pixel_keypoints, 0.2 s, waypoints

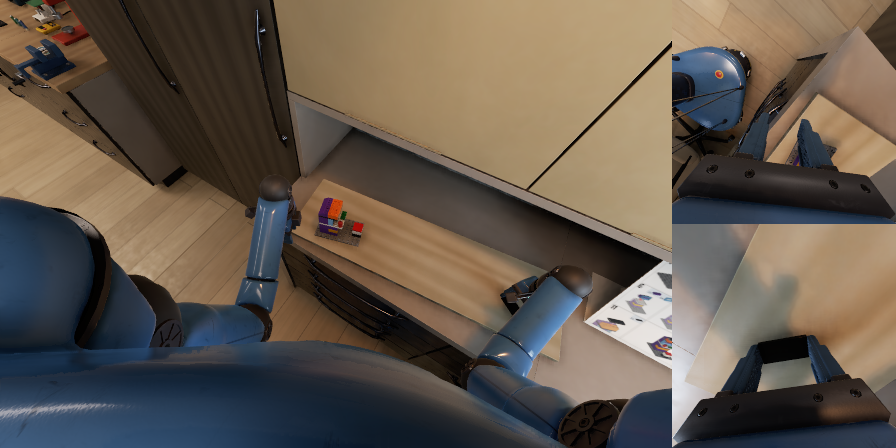R 538 246 801, 0 51 86, -32 -82 48, 63. L -147 30 843, 0 51 86, 11 -85 51, 41. Base. Camera 1596, 0 -51 -86

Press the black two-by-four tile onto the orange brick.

R698593487680628492664594485 B500501500
